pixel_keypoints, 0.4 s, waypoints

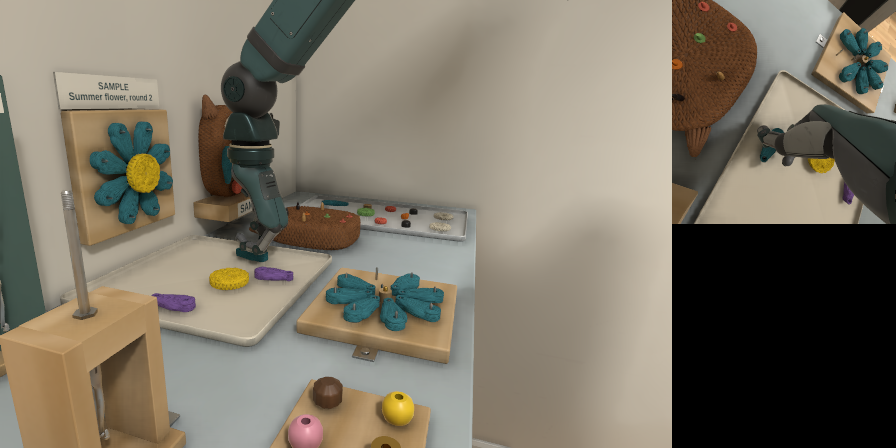R -146 30 671, -53 66 53, 66 71 -23, 0, tips 56 54 112, 21 42 63, 5 40 110. Base. Camera 259, 3 -96 -29

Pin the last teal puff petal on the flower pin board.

R444466512404534509413551508t501497501i500499501m500500500 B500500500
